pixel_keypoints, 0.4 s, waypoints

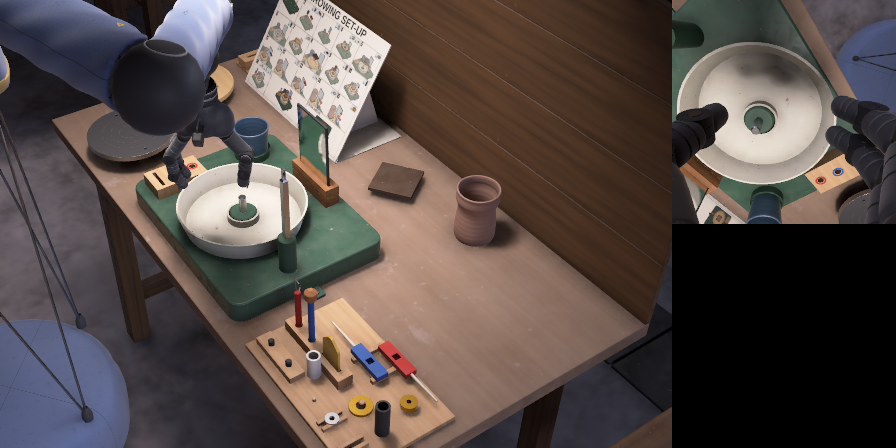R -240 -91 1838, 0 75 66, -100 -6 7, 92, tips 0 -63 177, 15 52 178, -15 52 178. Base. Camera 2106, 0 -76 -65

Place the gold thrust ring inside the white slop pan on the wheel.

R363351473388438469350422478t500514500i500480482m500480482 B500500500
